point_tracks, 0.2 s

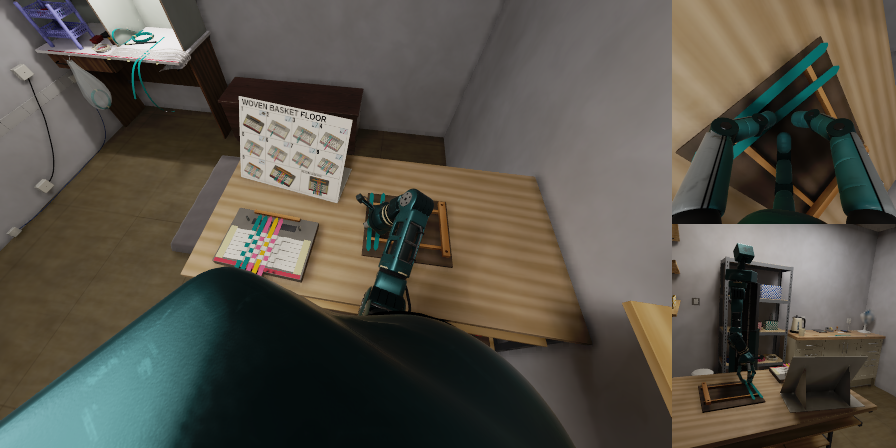R 152 -12 837, 10 5 99, 94 -34 -8, 22, tips 0 -20 153, 17 10 152, -17 10 153. Base. Head 44 58. Camera 766, 0 -53 -85
0: (383.0, 217.0, 0.718)
1: (373.9, 221.6, 0.839)
2: (385.7, 217.4, 0.836)
3: (0.000, -0.020, 0.153)
4: (0.017, 0.010, 0.152)
5: (-0.017, 0.010, 0.153)
base: (0.000, 0.000, 0.000)
head: (0.776, 1.016)

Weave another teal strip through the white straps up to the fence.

0: (382.9, 216.5, 0.721)
1: (373.8, 221.1, 0.842)
2: (385.6, 216.9, 0.838)
3: (0.000, -0.019, 0.153)
4: (0.017, 0.009, 0.152)
5: (-0.016, 0.009, 0.153)
